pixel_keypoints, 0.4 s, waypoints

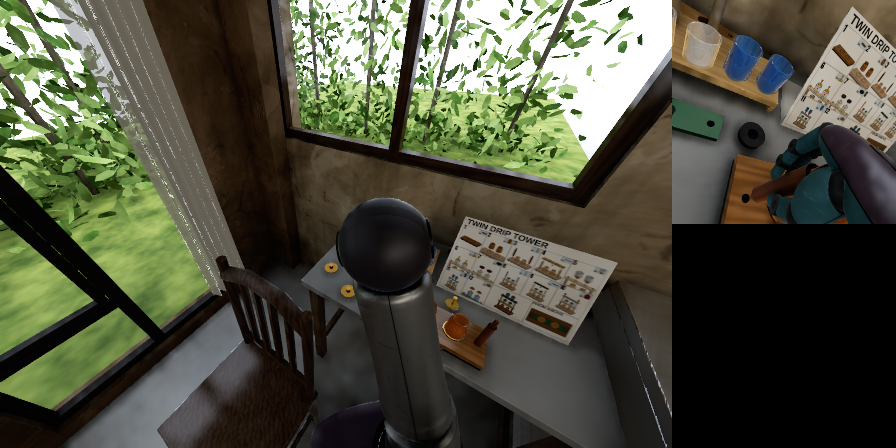R 249 217 753, 0 79 62, 80 -37 47, 14, tips 15 31 124, 23 59 125, 6 61 125, -10 43 56, -22 42 51. Base. Camera 1529, 0 -79 -62

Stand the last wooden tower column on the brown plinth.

R580564512570600516574596507t501514496i499493498m500493497r500500500l501499501 B500500500
